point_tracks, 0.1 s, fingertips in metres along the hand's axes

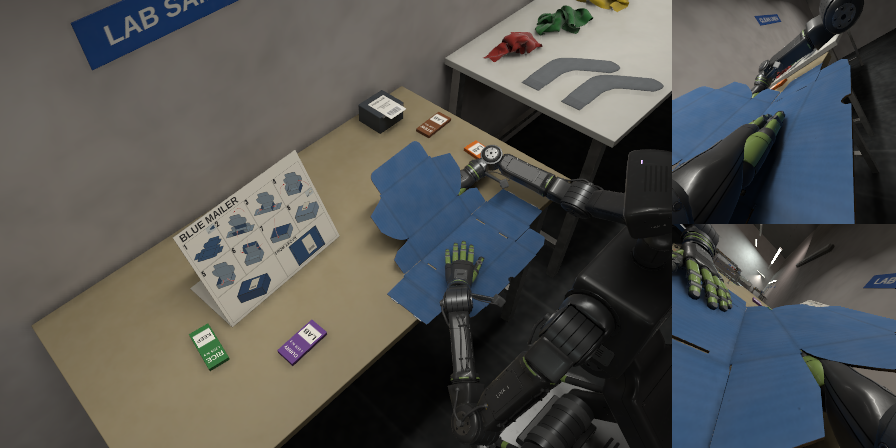R 333 -46 1812, -38 76 52, -80 1 -60, 30, tips 55 104 75, 27 143 96, 5 153 102, -17 145 97, -40 123 85. L 372 165 1658, 18 33 93, -14 94 -31, 31, tips 56 -104 75, 27 -144 97, 4 -155 100, -18 -146 96, -40 -122 85. Base. Camera 2186, -7 -65 -76
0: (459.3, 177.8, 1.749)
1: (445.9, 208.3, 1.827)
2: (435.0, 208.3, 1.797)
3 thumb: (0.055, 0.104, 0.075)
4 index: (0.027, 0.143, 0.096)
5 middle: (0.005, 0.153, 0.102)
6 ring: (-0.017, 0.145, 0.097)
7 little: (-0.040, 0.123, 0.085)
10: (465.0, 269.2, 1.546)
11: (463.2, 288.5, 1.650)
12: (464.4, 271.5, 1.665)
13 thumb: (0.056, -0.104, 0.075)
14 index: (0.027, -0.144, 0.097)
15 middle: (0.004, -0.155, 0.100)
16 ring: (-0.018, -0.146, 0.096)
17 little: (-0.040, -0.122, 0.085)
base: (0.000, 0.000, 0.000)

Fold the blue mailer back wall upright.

0: (459.5, 178.5, 1.720)
1: (446.9, 209.8, 1.797)
2: (436.3, 210.7, 1.766)
3 thumb: (0.056, 0.104, 0.075)
6 ring: (-0.017, 0.144, 0.098)
7 little: (-0.039, 0.123, 0.085)
10: (464.4, 271.3, 1.560)
11: (463.6, 291.0, 1.660)
12: (464.3, 279.4, 1.673)
13 thumb: (0.056, -0.104, 0.074)
14 index: (0.027, -0.140, 0.101)
15 middle: (0.004, -0.143, 0.112)
16 ring: (-0.018, -0.135, 0.108)
17 little: (-0.039, -0.120, 0.089)
